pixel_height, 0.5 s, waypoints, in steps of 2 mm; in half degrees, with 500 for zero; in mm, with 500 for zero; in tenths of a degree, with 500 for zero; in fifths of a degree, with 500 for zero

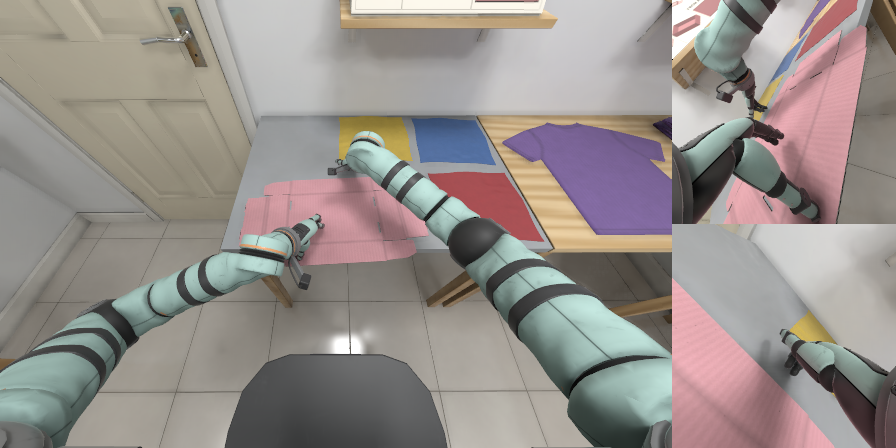R 49 511 500, 1 100 0, -5 0 100, 0, tips 54 80 67, 20 68 88, 4 71 94. L -64 500 271, 0 98 21, -49 19 -85, 81, tips 12 11 103, 18 -89 104, 3 -90 105. Base. Head 0 45. Camera 1280, 0 84 54, 100 0 0

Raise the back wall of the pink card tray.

R351177383500500500500t500500500i500500500m500500500 L310239390501500500500t500500500i500500500m500500500 B500500500
